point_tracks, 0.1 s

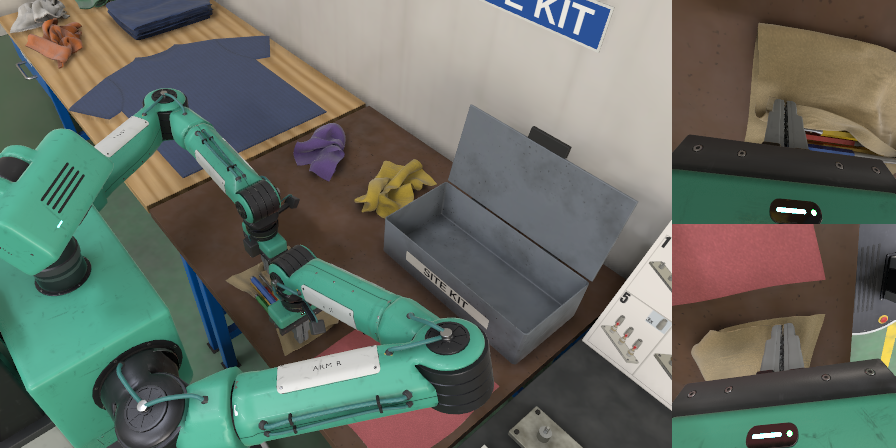R -72 230 1167, 2 71 71, -79 44 -42, 2. L -151 99 1295, 3 69 72, 61 55 -56, 2. Base. Camera 1012, -2 -70 -71
0: (296.5, 298.5, 1.082)
1: (304.5, 331.3, 1.171)
2: (295.9, 336.8, 1.162)
10: (262.6, 230.3, 1.209)
11: (271.8, 269.0, 1.289)
12: (266.5, 263.3, 1.301)
base: (0.000, 0.000, 0.000)

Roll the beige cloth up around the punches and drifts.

0: (297.2, 297.4, 1.079)
1: (304.9, 330.5, 1.169)
2: (297.0, 335.6, 1.160)
10: (262.5, 228.7, 1.208)
11: (271.5, 267.3, 1.288)
12: (266.8, 262.1, 1.299)
